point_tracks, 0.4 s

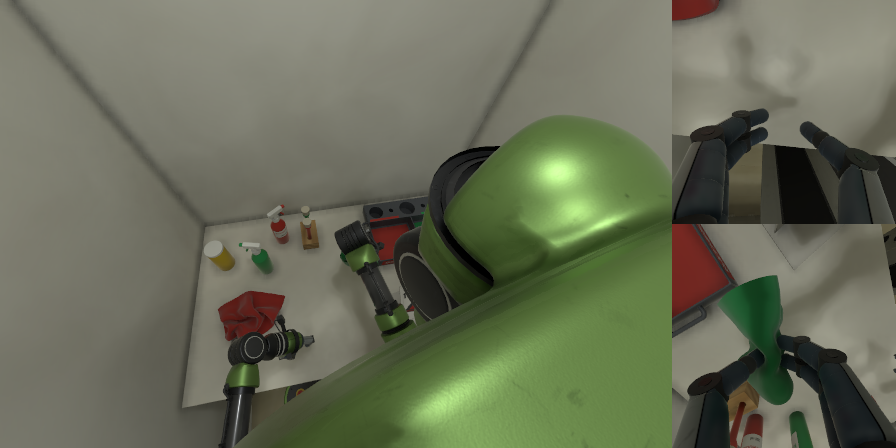R 71 124 849, 5 63 77, -22 76 -61, 8, tips 0 -24 144, 12 1 146, -12 1 145. L -120 403 799, 15 52 84, 93 -36 5, 34, tips 0 26 146, 12 -25 147, -12 -25 147. Base. Head -38 57. Camera 1781, 0 -54 -84
0: (355.8, 238.6, 0.756)
1: (356.1, 255.3, 0.857)
2: (354.8, 262.1, 0.840)
3: (0.000, -0.024, 0.144)
4: (0.012, 0.001, 0.146)
5: (-0.012, 0.001, 0.145)
10: (286.6, 342.4, 0.698)
11: (306.1, 343.1, 0.800)
12: (290.4, 349.4, 0.797)
13: (0.000, 0.026, 0.146)
14: (0.012, -0.025, 0.147)
15: (-0.012, -0.025, 0.147)
base: (0.000, 0.000, 0.000)
head: (-0.669, 1.001)

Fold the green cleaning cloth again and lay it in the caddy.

0: (390.6, 215.2, 0.782)
1: (387.4, 236.2, 0.878)
2: (385.0, 240.0, 0.867)
3: (0.000, 0.005, 0.130)
4: (0.012, -0.023, 0.131)
5: (-0.012, -0.021, 0.132)
10: (286.7, 342.2, 0.698)
11: (306.1, 342.9, 0.801)
12: (290.5, 349.3, 0.798)
13: (0.000, 0.027, 0.146)
